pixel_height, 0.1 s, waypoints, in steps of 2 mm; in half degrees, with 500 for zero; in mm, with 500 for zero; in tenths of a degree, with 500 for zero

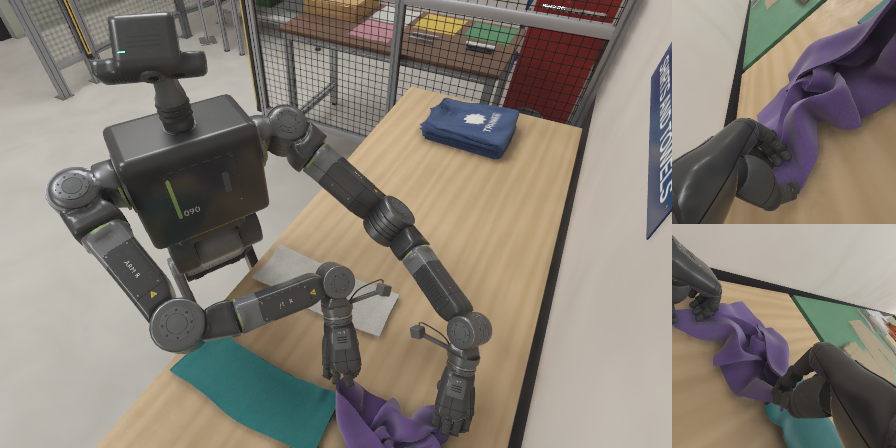R 25 860 376, 1 100 -9, 13 -9 -99, 0, tips 15 41 125, 21 47 125, 8 51 125, -12 47 121, -27 49 109. L 229 944 322, 3 100 -2, 32 1 95, 26, tips 14 -24 125, 21 -65 125, 4 -66 125, -12 -67 122, -28 -69 109. Base. Camera 1761, 0 72 69, 100 0 0

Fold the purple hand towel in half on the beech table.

R348374450501500500500t506545472i497477487m496487493r500500500l500501500 L439412405500500500507t500505500i500498501m499499501r499500500l500500500 B500500500
